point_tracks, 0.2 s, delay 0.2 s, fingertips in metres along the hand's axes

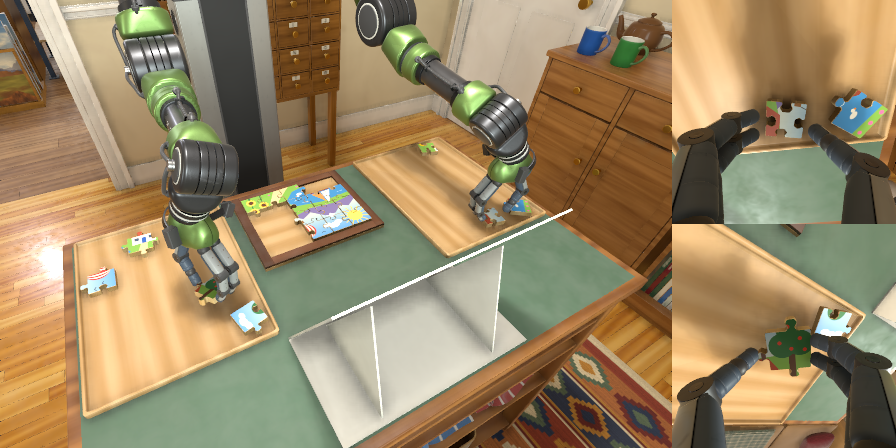R -220 104 663, 9 87 49, 86 19 -48, 55, tips 0 -37 145, 12 36 146, -12 36 146. L 353 -33 853, -2 73 68, 96 -17 22, 53, tips 0 36 145, 12 -35 147, -12 -35 147. Base. Camera 585, 2 -74 -68
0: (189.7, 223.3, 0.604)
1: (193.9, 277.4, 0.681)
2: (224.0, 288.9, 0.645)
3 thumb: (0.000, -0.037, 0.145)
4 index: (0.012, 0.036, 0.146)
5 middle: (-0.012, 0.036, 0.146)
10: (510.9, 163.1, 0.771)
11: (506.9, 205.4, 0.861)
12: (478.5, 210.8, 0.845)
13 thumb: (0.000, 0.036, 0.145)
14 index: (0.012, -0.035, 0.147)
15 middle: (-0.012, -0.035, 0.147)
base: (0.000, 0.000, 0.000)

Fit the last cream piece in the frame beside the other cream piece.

0: (207.8, 191.8, 0.660)
1: (226.7, 250.0, 0.723)
2: (229.3, 259.7, 0.668)
3 thumb: (0.000, -0.031, 0.145)
4 index: (0.012, 0.031, 0.146)
5 middle: (-0.012, 0.031, 0.146)
10: (510.8, 162.8, 0.772)
11: (506.7, 205.2, 0.861)
12: (478.5, 210.6, 0.845)
13 thumb: (0.000, 0.035, 0.145)
